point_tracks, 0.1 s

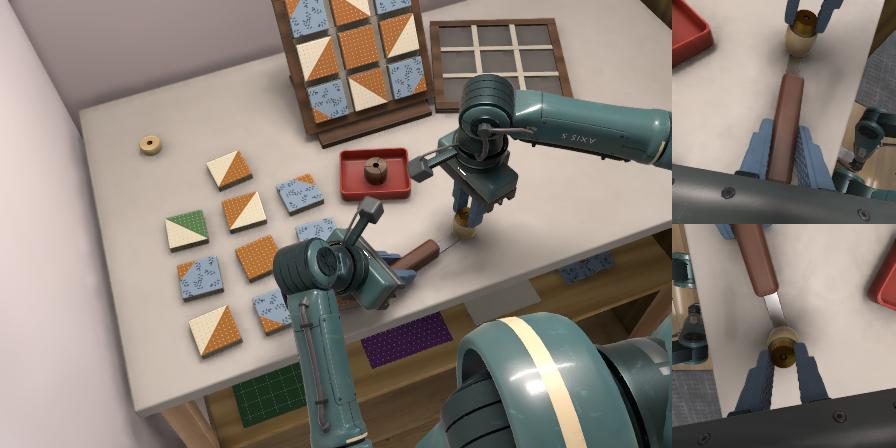R 191 -18 964, 5 58 81, -55 -66 51, 22. L 91 64 953, 61 6 79, 58 65 -50, 23. Base. Camera 837, -6 -58 -81
0: (476.8, 155.2, 0.867)
1: (476.5, 220.0, 0.954)
2: (457.6, 200.9, 0.975)
10: (348.8, 267.1, 0.858)
11: (408.2, 278.2, 0.942)
12: (389.1, 257.6, 0.964)
base: (0.000, 0.000, 0.000)

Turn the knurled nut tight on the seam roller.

0: (475.9, 154.2, 0.867)
1: (480.4, 224.5, 0.948)
2: (452.3, 195.1, 0.981)
10: (349.6, 266.9, 0.858)
11: (413.7, 283.2, 0.937)
12: (385.3, 252.5, 0.969)
